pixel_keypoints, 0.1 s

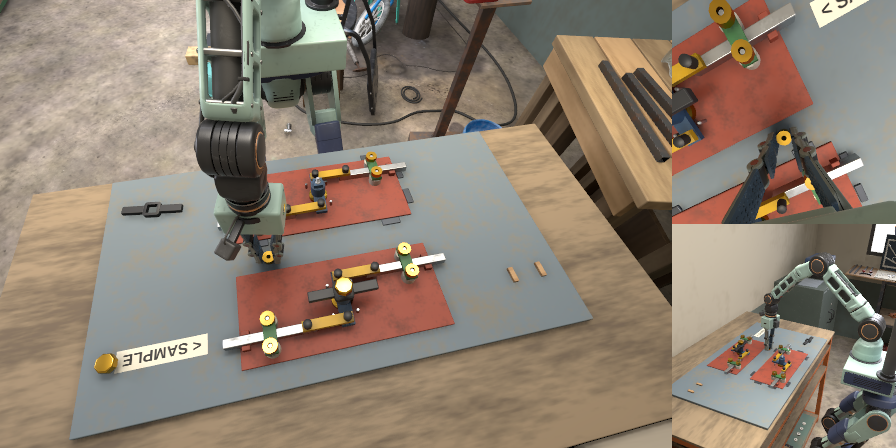R -131 57 637, -3 52 85, -100 -2 -2, 22. Base. Camera 615, 2 -52 -85

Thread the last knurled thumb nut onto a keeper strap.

R418482475438534480421535478 B500500500
